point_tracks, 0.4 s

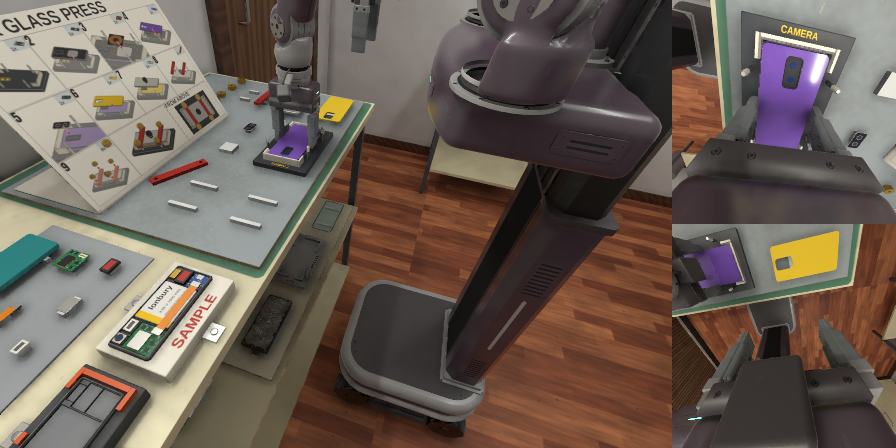R 62 -403 728, -6 73 68, 30 -64 71, 94. L -90 -194 748, -6 74 67, -95 -24 18, 68. Base. Camera 1253, 6 -73 -68
0: (370.4, -29.6, 0.647)
1: (356.8, 45.5, 0.688)
2: (369.3, 32.9, 0.769)
10: (293.3, 81.7, 0.667)
11: (276.8, 132.6, 0.756)
12: (313.3, 140.2, 0.740)
base: (0.000, 0.000, 0.000)

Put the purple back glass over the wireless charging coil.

0: (370.4, -29.5, 0.647)
1: (356.7, 45.6, 0.688)
2: (369.2, 32.9, 0.769)
10: (292.9, 82.0, 0.667)
11: (273.7, 132.3, 0.757)
12: (316.4, 141.0, 0.738)
